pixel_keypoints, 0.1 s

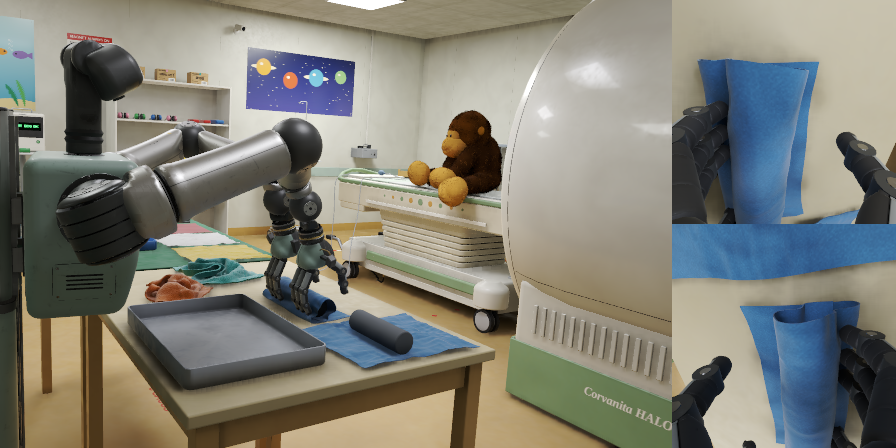R -30 177 1430, 17 94 29, -83 30 -47, 100, tips 0 -59 145, 23 58 147, 0 59 147, -23 58 147. L -105 159 1547, 17 94 28, 83 -29 47, 100, tips 0 59 145, 23 -58 147, 0 -58 146, -23 -59 146. Base. Camera 1233, 5 -99 -15

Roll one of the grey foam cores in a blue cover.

R479544502509598503466626500t500499500i500500500m500500500r500500500 L453529502481581503440605500t500501500i500500500m500500500r500501500 B500500500
